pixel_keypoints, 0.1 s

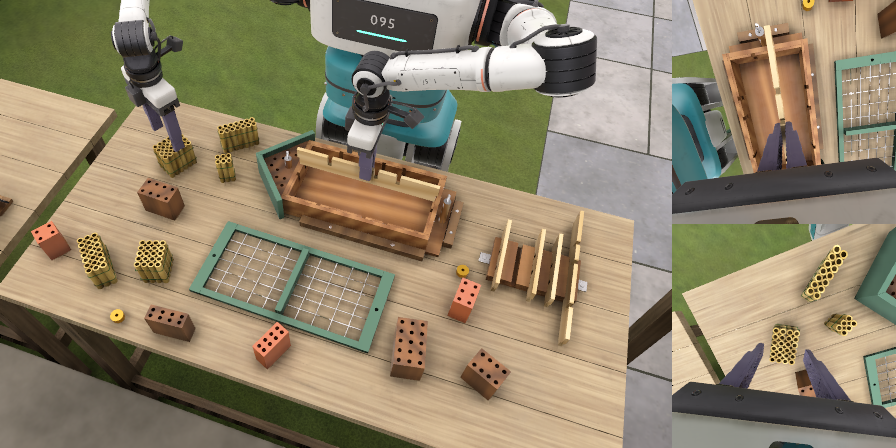R -378 -201 1245, -1 55 83, 69 61 -40, 74. L 64 -110 1159, 0 56 83, -34 78 -53, 7. Base. Camera 1029, 1 -56 -83

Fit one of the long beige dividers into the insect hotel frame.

R317306500 L529373521526436521529426518 B500500500
